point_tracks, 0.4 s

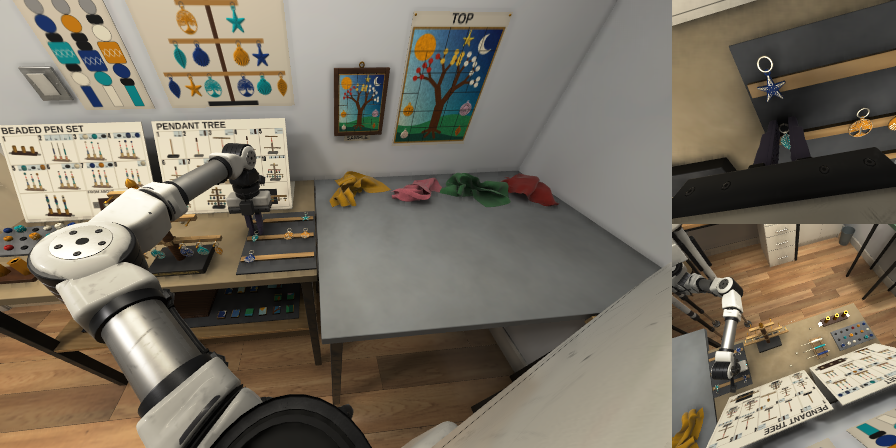R -244 19 689, 1 85 53, 100 -6 8, 14. Base. Camera 487, 0 -75 -66
0: (247.2, 193.4, 0.625)
1: (249.9, 229.6, 0.688)
2: (261.2, 228.9, 0.690)
base: (0.000, 0.000, 0.000)

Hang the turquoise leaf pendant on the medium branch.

0: (238.8, 188.0, 0.562)
1: (246.6, 224.9, 0.637)
2: (253.8, 224.5, 0.639)
